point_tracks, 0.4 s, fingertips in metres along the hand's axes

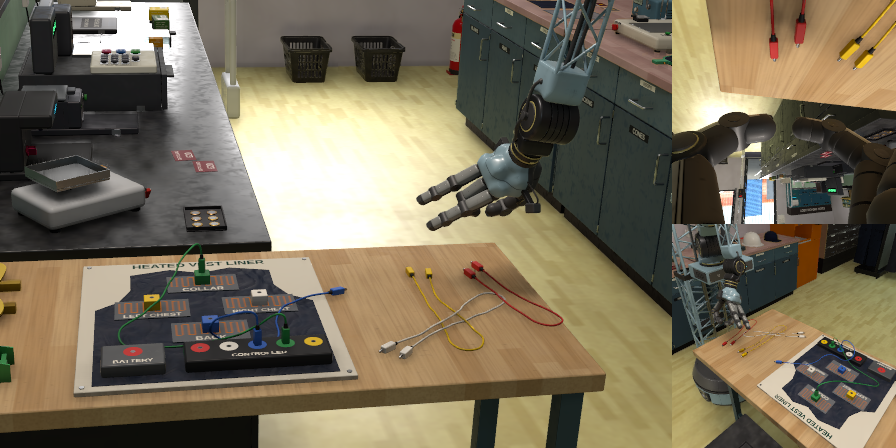R 283 -21 2060, -32 58 75, -91 4 -42, 15, tips 0 -20 158, 30 125 157, 0 18 160, -30 124 158. Base. Camera 1701, 4 -93 -36
0: (507.9, 173.8, 1.970)
1: (488.1, 211.6, 2.067)
2: (473.0, 212.3, 2.053)
3 thumb: (0.000, -0.020, 0.158)
4 index: (0.030, 0.125, 0.157)
5 middle: (0.000, 0.018, 0.160)
6 ring: (-0.030, 0.124, 0.158)
base: (0.000, 0.000, 0.000)

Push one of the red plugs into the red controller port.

0: (507.0, 203.9, 1.998)
1: (486.5, 240.1, 2.094)
2: (471.8, 241.1, 2.079)
4 index: (0.030, 0.124, 0.157)
6 ring: (-0.030, 0.125, 0.157)
